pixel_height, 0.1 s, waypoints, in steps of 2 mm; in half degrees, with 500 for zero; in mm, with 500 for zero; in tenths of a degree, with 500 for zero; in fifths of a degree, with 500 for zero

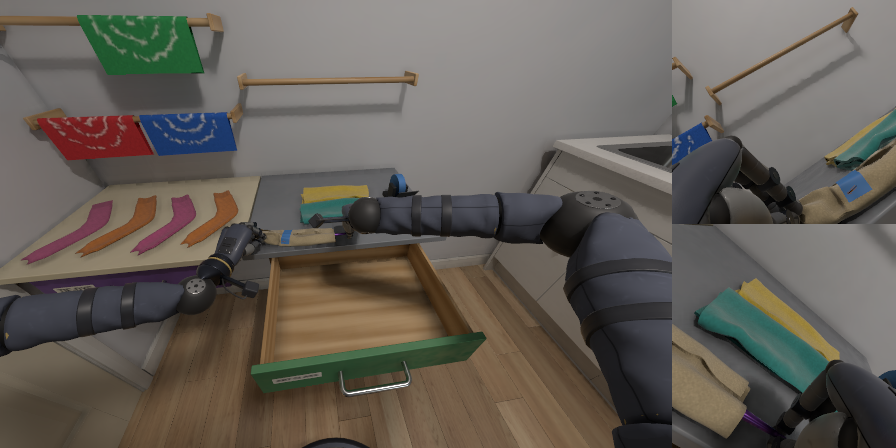R 38 434 493, 1 98 21, -10 -20 97, 0, tips 15 41 124, 17 51 126, 6 45 63, -10 43 56, -22 42 51. L -209 422 458, 19 64 74, -10 77 -63, 0, tips 14 -43 124, 22 -50 125, 4 -53 126, -12 -48 121, -28 -49 109. Base. Head 0 39. Camera 1258, 0 63 78, 100 0 0

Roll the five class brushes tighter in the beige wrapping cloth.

R348232412500499501500t502513496i502487495m500500500r501500500l501500500 L258238417t502491497i499505498m500504498r499499500 B499500500 E496499
